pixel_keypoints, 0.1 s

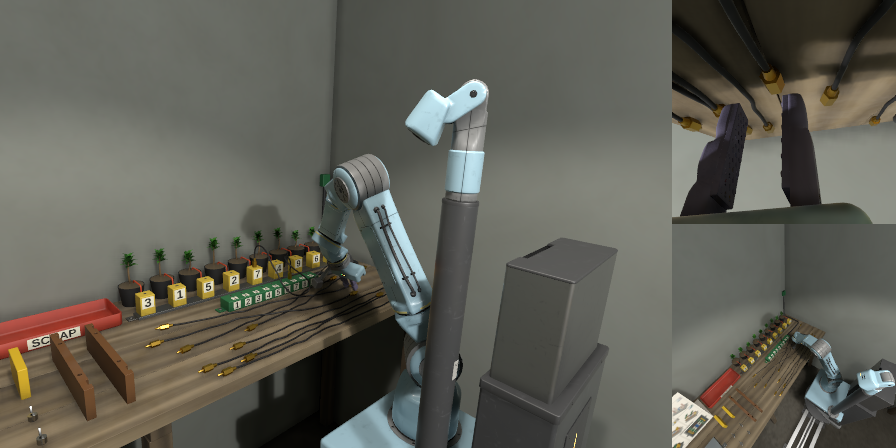R 35 185 1253, 28 77 58, -77 -19 61, 24. Base. Camera 510, 5 -97 -23

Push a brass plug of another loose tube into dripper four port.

R500546500516590500505584500 B500500500
